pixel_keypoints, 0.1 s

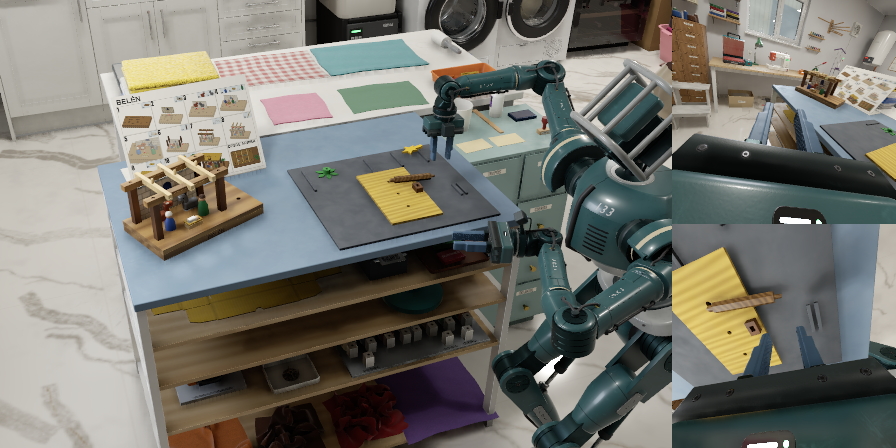R 310 -204 2311, -2 87 49, 96 -12 24, 35. L 286 39 1826, -100 -4 4, 5 -54 84, 30. Base. Camera 1225, 0 -83 -55

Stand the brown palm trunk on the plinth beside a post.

R610341508597397511611390515 L671526500 B500500500
